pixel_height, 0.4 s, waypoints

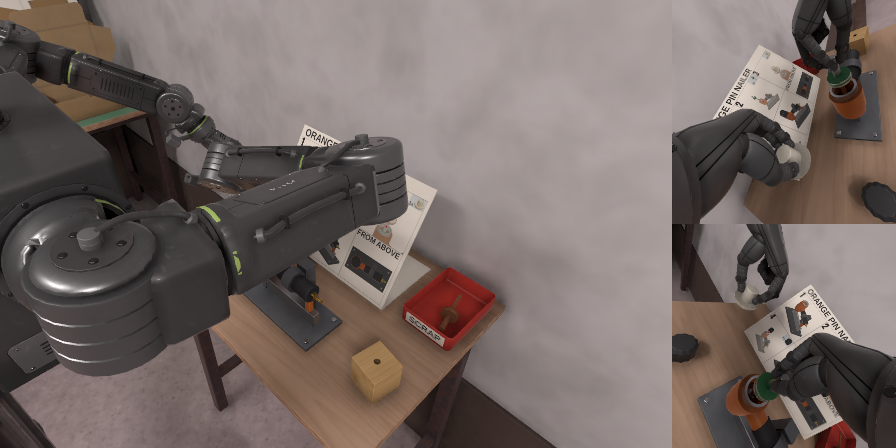R -155 562 722, 1 100 2, 34 -2 94, 4, tips 13 31 105, 20 44 106, 5 50 105, -9 36 48, -18 35 44. L -232 566 862, 0 100 0, -100 0 0, 18, tips 13 -23 104, 21 -52 106, 5 -54 105, -9 -36 47, -19 -35 43. Base. Camera 795, 1 63 78, 100 -1 0

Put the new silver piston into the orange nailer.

R257221213499500501496t500509497i499496499m500493497r500500500l501499501 L231178229500500500485t501492498i499504499m500503499r500500500l501500500 B500500500
